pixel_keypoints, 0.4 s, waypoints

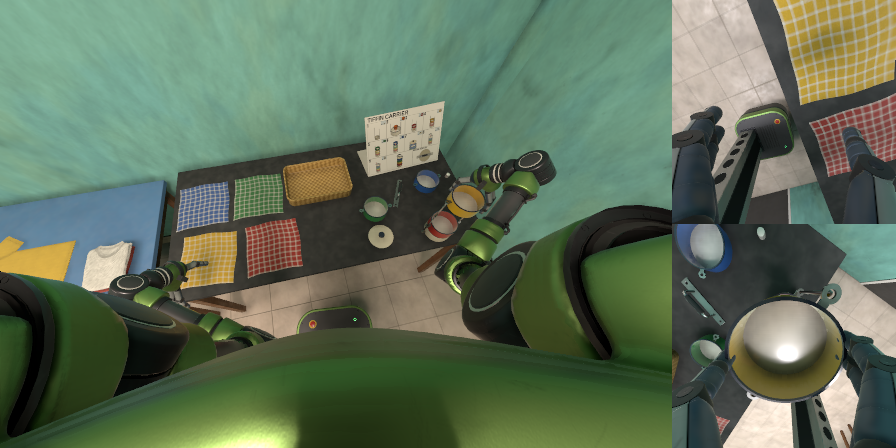R 487 -96 829, 0 43 90, 73 61 -29, 112, tips 0 -64 146, 12 65 147, -12 65 147. L -497 208 785, 0 43 90, 24 -87 42, 126, tips 0 75 145, 12 -74 147, -12 -74 147. Base. Camera 1002, 0 -43 -90

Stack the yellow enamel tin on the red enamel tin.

R647433511615449507643476512t500523502i500480503m500478503 L336575500 B500500500
